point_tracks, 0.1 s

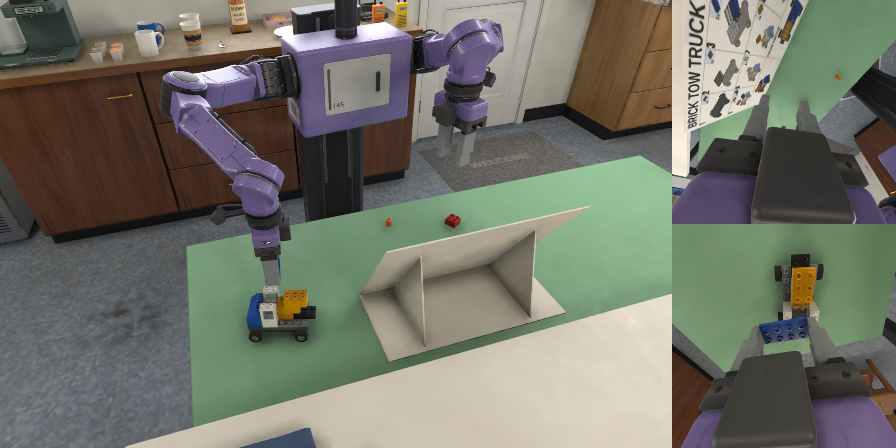R -132 89 929, 3 78 63, 13 62 -78, 63. L 236 -139 905, 3 79 61, -54 -50 67, 41. Base. Camera 787, -3 -79 -62
0: (263.8, 220.4, 0.854)
1: (270.9, 252.4, 0.961)
2: (271.9, 280.2, 0.896)
10: (460.4, 96.6, 0.832)
11: (441.6, 148.0, 0.926)
12: (463.2, 159.9, 0.885)
base: (0.000, 0.000, 0.000)

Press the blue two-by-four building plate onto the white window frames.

0: (258.7, 235.7, 0.844)
1: (268.7, 268.7, 0.946)
2: (264.2, 293.8, 0.890)
10: (460.5, 96.6, 0.832)
11: (441.6, 148.0, 0.926)
12: (463.2, 160.0, 0.885)
